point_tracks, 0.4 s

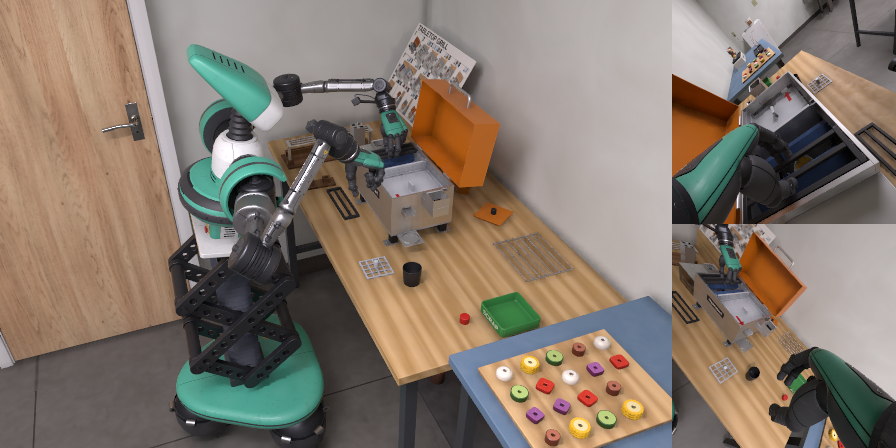R 70 -90 1611, 4 81 58, 80 -37 47, 34, tips 15 22 125, 24 71 125, 7 71 125, -10 40 66, -21 39 59. L 184 -243 2180, 4 82 57, -34 -53 78, 26, tips 15 -25 124, 25 -66 125, 6 -66 125, -10 -43 56, -22 -42 51. Base. Camera 1265, -4 -81 -58
0: (362.2, 145.0, 1.541)
1: (354.3, 191.0, 1.598)
2: (371.0, 183.6, 1.624)
3: (0.015, 0.022, 0.125)
4: (0.024, 0.071, 0.125)
5: (0.007, 0.071, 0.125)
6: (-0.010, 0.040, 0.066)
7: (-0.021, 0.039, 0.059)
10: (389.3, 119.1, 2.111)
11: (386.4, 148.4, 2.197)
12: (391.9, 154.3, 2.162)
13: (0.015, -0.025, 0.124)
14: (0.025, -0.066, 0.125)
15: (0.006, -0.066, 0.125)
16: (-0.010, -0.043, 0.056)
17: (-0.022, -0.042, 0.051)
base: (0.000, 0.000, 0.000)

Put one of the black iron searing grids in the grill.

0: (362.0, 145.1, 1.541)
1: (354.2, 191.0, 1.598)
2: (370.9, 183.6, 1.623)
10: (389.2, 119.4, 2.111)
11: (386.1, 148.3, 2.199)
12: (392.1, 154.9, 2.160)
13: (0.015, -0.023, 0.124)
14: (0.025, -0.069, 0.126)
15: (0.006, -0.069, 0.125)
16: (-0.011, -0.043, 0.056)
17: (-0.021, -0.041, 0.051)
